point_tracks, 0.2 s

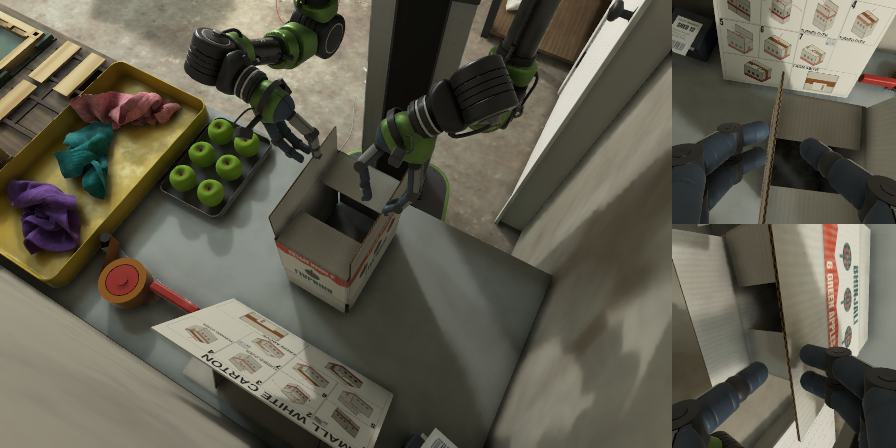R -53 -136 878, 53 63 57, -65 -12 75, 24, tips 0 -21 146, 12 21 147, -12 20 147. L 72 -42 774, -30 76 57, -88 -45 15, 24, tips 0 21 145, 12 -20 146, -12 -20 147. Base. Camera 1062, -1 -44 -90
0: (267.9, 100.3, 0.810)
1: (314.1, 150.4, 0.862)
2: (299.7, 150.2, 0.895)
3: (0.000, -0.021, 0.146)
4: (0.012, 0.021, 0.147)
5: (-0.012, 0.020, 0.147)
10: (406.5, 134.2, 0.706)
11: (366.6, 191.6, 0.778)
12: (390.5, 203.5, 0.771)
13: (0.000, 0.021, 0.145)
14: (0.012, -0.020, 0.146)
15: (-0.012, -0.020, 0.147)
base: (0.000, 0.000, 0.000)

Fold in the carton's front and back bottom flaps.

0: (265.0, 107.8, 0.827)
1: (312.3, 155.4, 0.875)
2: (299.2, 155.1, 0.909)
4: (0.012, 0.020, 0.147)
5: (-0.012, 0.019, 0.147)
10: (415.1, 133.1, 0.748)
11: (382.6, 184.8, 0.833)
12: (404.6, 195.7, 0.823)
14: (0.012, -0.019, 0.146)
15: (-0.012, -0.021, 0.147)
